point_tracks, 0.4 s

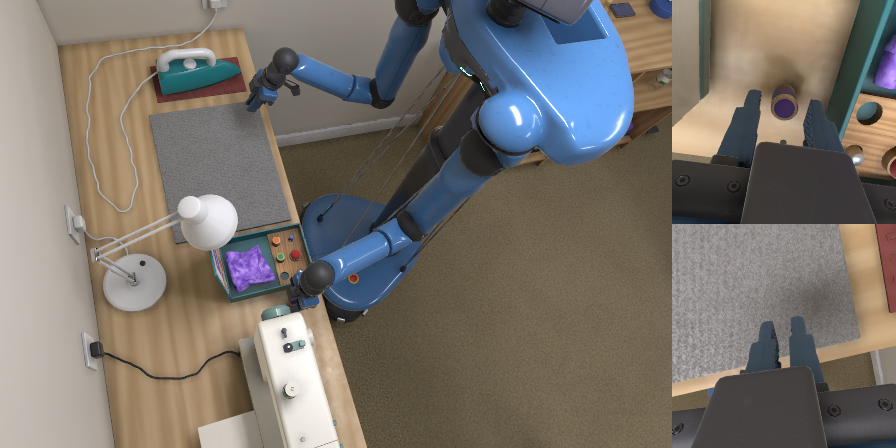R -268 -376 1600, -56 39 73, -21 -92 34, 14. L -119 223 1461, -35 41 84, -29 -90 32, 41. Base. Camera 2375, 19 -38 -91
0: (268.0, 81.8, 1.512)
1: (251.3, 109.0, 1.594)
2: (249.7, 99.9, 1.606)
10: (306.1, 287.2, 1.360)
11: (291.1, 290.1, 1.471)
12: (296.6, 309.9, 1.451)
base: (0.000, 0.000, 0.000)

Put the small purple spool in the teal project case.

10: (304.8, 288.4, 1.370)
11: (289.9, 291.2, 1.481)
12: (295.4, 310.9, 1.461)
